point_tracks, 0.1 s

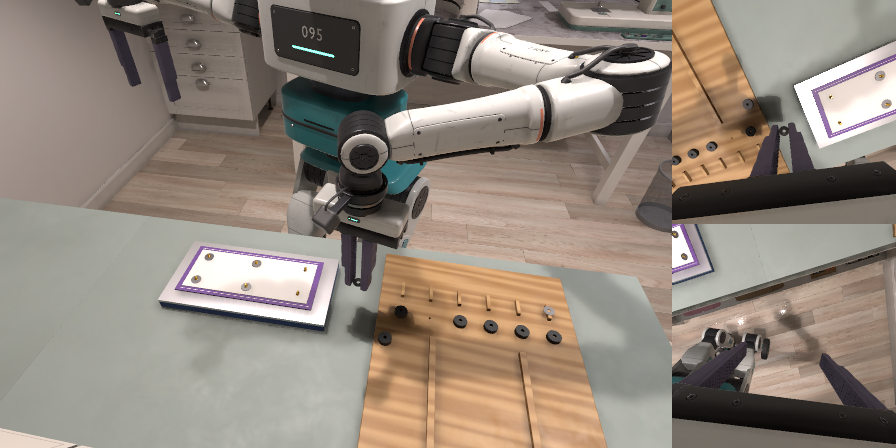R -401 -301 865, 0 74 67, -82 -38 42, 128. L 37 91 656, 1 74 67, -90 -28 32, 16. Base. Camera 587, 0 -74 -67
0: (133.5, 27.1, 0.784)
1: (174.3, 94.1, 0.833)
2: (131.9, 78.2, 0.896)
10: (359.0, 224.7, 0.575)
11: (347.1, 274.2, 0.662)
12: (367.3, 281.2, 0.650)
base: (0.000, 0.000, 0.000)

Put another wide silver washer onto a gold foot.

0: (133.3, 27.1, 0.784)
1: (174.2, 94.0, 0.833)
2: (131.8, 78.3, 0.896)
10: (323.3, 224.6, 0.577)
11: (316.7, 274.5, 0.663)
12: (333.6, 280.7, 0.653)
